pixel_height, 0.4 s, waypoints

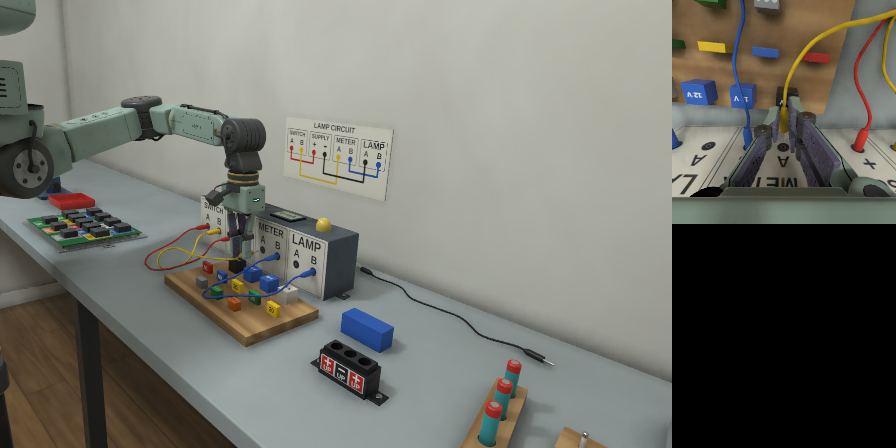R -175 325 873, 2 100 2, -76 0 64, 10. Base. Camera 392, 2 27 96, 100 -9 0

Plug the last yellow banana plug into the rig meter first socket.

R243248067500500500490 B500500500
